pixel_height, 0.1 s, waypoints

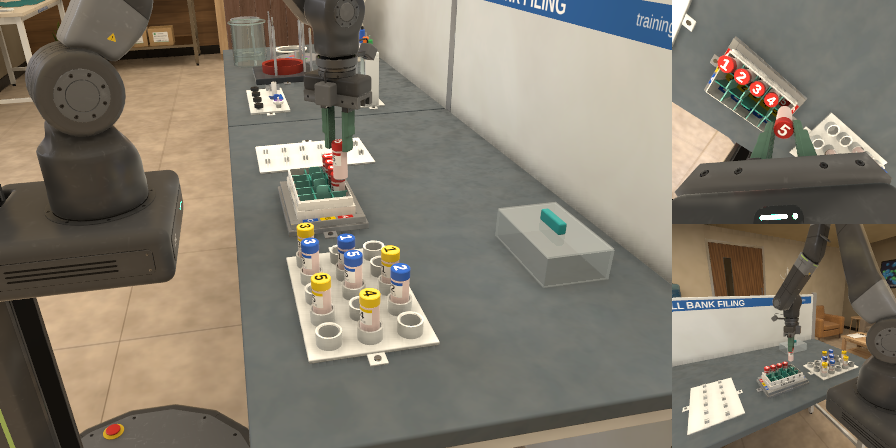R -5 344 990, 0 100 1, 82 1 -57, 26. Base. Camera 502, -1 46 89, 100 3 0

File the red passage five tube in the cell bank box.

R339165113500500499495 B500499500
